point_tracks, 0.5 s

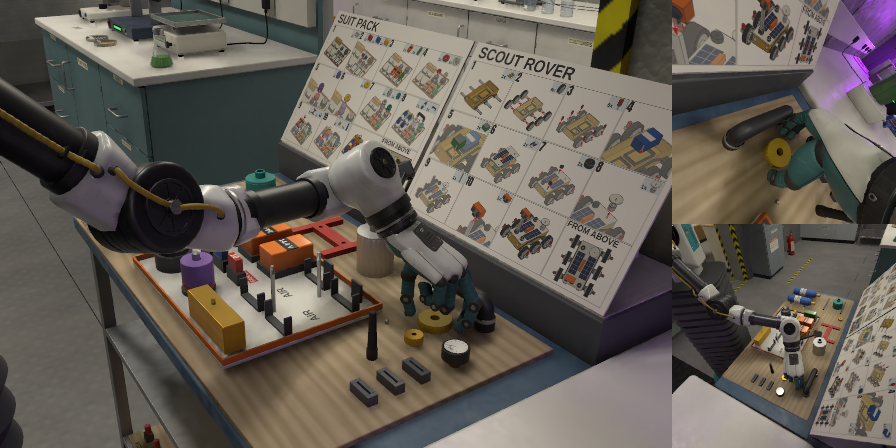R 138 124 996, 0 91 41, 90 19 -41, 58, tips 15 10 125, 24 83 126, 6 83 125, -10 40 66, -21 39 59. Base. Camera 535, 0 -91 -42
0: (440.0, 234.4, 0.946)
1: (408.3, 306.1, 1.012)
2: (461.6, 319.3, 0.980)
3: (0.015, 0.010, 0.125)
4: (0.024, 0.083, 0.126)
5: (0.006, 0.083, 0.125)
6: (-0.010, 0.040, 0.066)
7: (-0.021, 0.039, 0.059)
base: (0.000, 0.000, 0.000)

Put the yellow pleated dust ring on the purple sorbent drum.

0: (439.3, 237.8, 0.948)
1: (411.1, 309.9, 1.011)
2: (457.6, 321.5, 0.984)
3: (0.015, 0.015, 0.125)
4: (0.024, 0.078, 0.126)
5: (0.006, 0.078, 0.125)
